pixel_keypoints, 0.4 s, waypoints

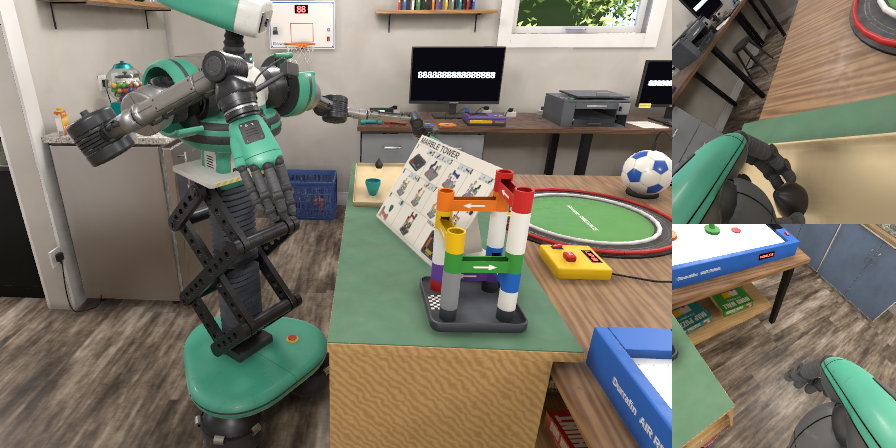R -100 -57 824, 15 75 65, 36 57 -74, 96, tips 15 -12 123, 21 106 124, 4 106 125, -13 107 122, -28 104 102. L 411 -246 1956, 1 92 38, -86 20 -47, 29, tips 15 -23 124, 24 -66 126, 6 -68 125, -10 -41 62, -22 -39 56. Base. Camera 1338, 0 -92 -38

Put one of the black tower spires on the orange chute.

R424362499434427500451477500 L601345445595391448602390443t501481495i499509498m500510497r500500499l500499499 B500500500
